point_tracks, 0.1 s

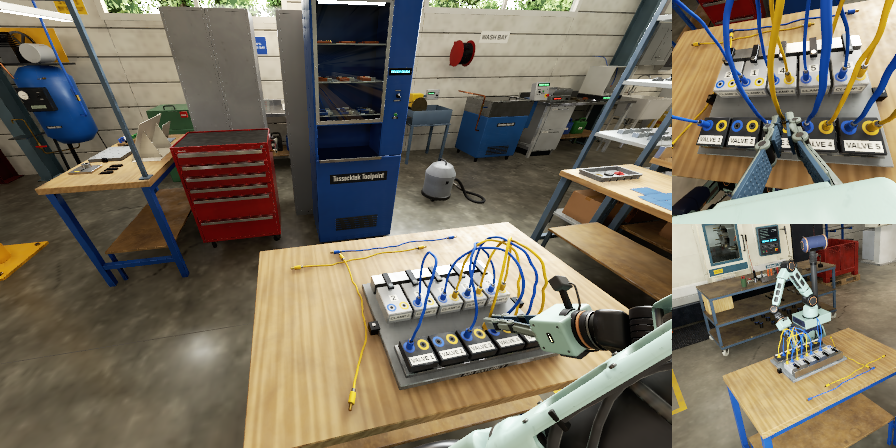R 387 238 622, -29 28 91, 90 -25 36, 9. Base. Head -12 33. Camera 670, 0 -83 -55
0: (546.4, 325.2, 0.512)
1: (490.7, 323.2, 0.617)
2: (498.6, 318.7, 0.627)
base: (0.000, 0.000, 0.000)
head: (-0.202, 0.584)

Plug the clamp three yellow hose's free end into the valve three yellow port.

0: (543.9, 325.5, 0.516)
1: (490.1, 322.8, 0.622)
2: (495.6, 319.7, 0.630)
